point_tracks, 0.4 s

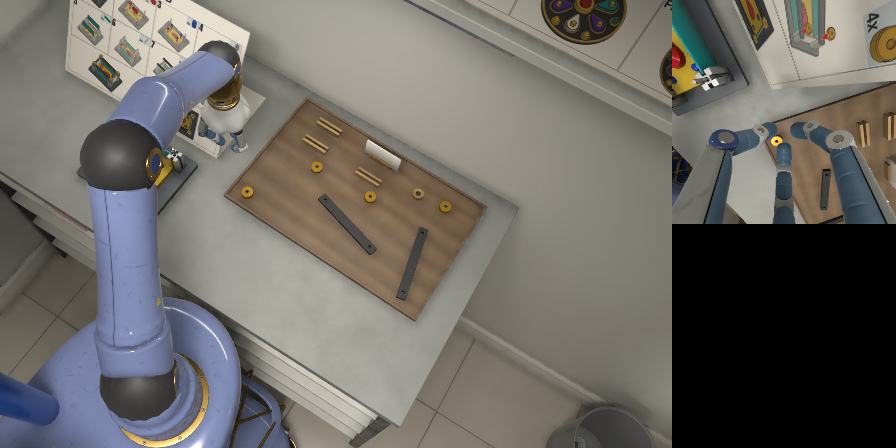R -214 -171 1277, -7 38 92, 99 -8 11, 19, tips 0 -18 146, 15 9 147, -15 9 147. Base. Camera 2079, 7 -40 -91
0: (224.0, 106.0, 1.166)
1: (219.6, 139.1, 1.275)
2: (238.9, 137.9, 1.279)
3: (0.000, -0.018, 0.146)
4: (0.015, 0.009, 0.147)
5: (-0.015, 0.009, 0.147)
base: (0.000, 0.000, 0.000)

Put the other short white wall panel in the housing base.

0: (276.2, 108.6, 1.178)
1: (270.6, 142.2, 1.287)
2: (288.1, 135.5, 1.293)
4: (0.016, 0.009, 0.146)
